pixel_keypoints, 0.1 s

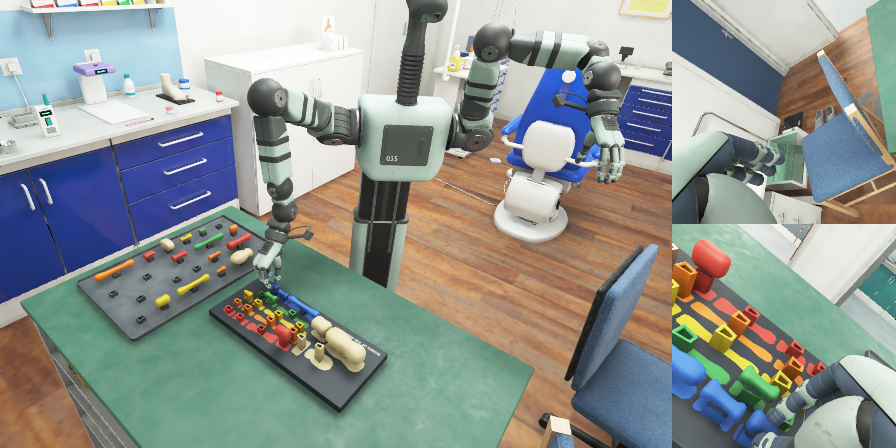R -171 163 1110, 12 91 40, -66 38 -65, 1, tips 13 30 104, 14 49 105, 6 37 53, -8 36 47. L 576 -125 932, -5 84 54, -5 -54 84, 81, tips 13 10 103, 18 -89 104, 3 -89 105, -11 -90 102. Base. Camera 796, 5 -84 -54

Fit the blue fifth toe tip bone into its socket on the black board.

R428531501438588499434591504t501510497i501492497m500500500r500500500 L773339500740403500765431500
